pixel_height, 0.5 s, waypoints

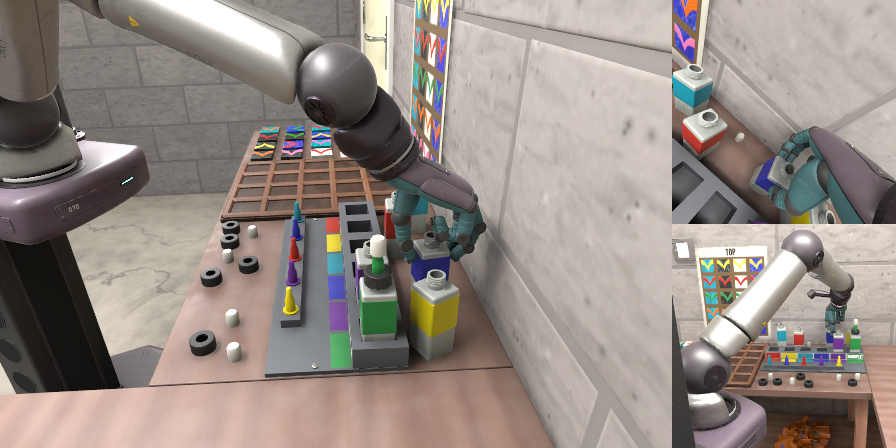R 107 295 479, 0 100 0, 98 0 18, 38, tips 15 20 124, 24 73 125, 6 74 125, -10 40 66, -21 39 60. Base. Camera 370, -2 47 88, 100 4 0

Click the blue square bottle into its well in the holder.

R431249074500502500493t500504500i500496500m500496500r500500499l499500500
